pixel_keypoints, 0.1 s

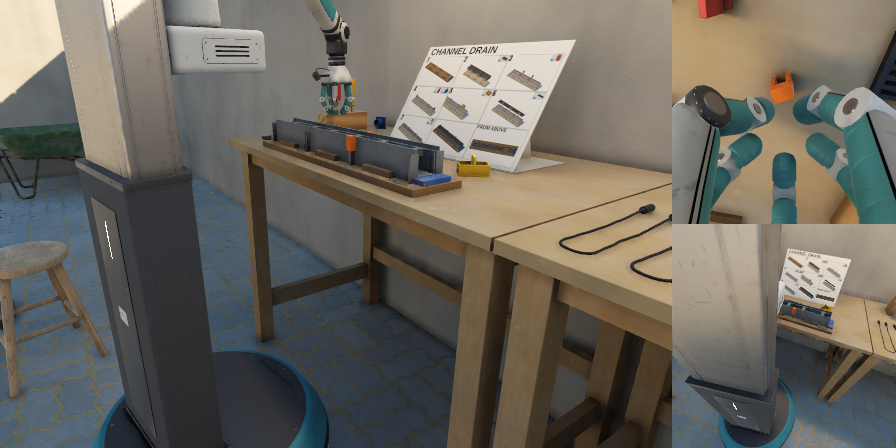R 5 -401 1560, 1 94 34, 15 -34 93, 33, tips 0 -24 147, 23 -8 147, 15 20 147, -14 20 147, -23 -8 147. Base. Camera 1100, -1 -94 -34

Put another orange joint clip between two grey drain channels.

R500282500500337497499333503i500500500m500500500r500500500l500500500
